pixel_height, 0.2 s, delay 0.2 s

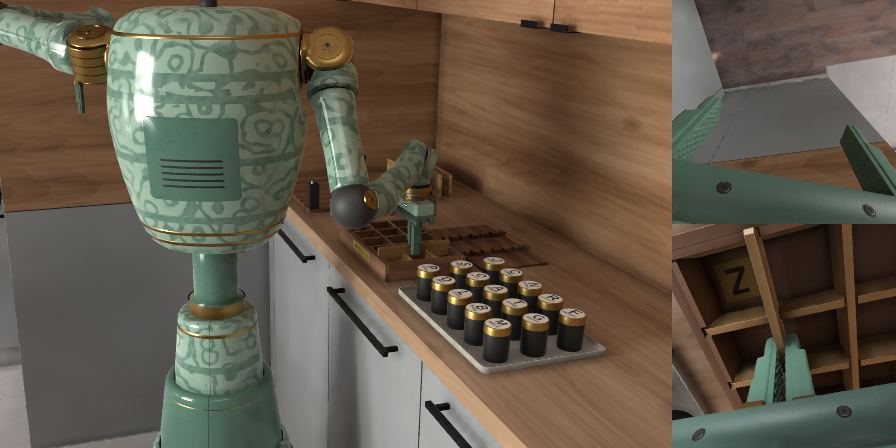R 185 626 1807, 1 100 -1, -32 1 95, 5. L -596 371 2156, 0 100 0, -100 0 6, 110. Base. Camera 674, 0 30 95, 100 -1 0

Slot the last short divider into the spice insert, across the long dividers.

R413252039500500500495 L104108303
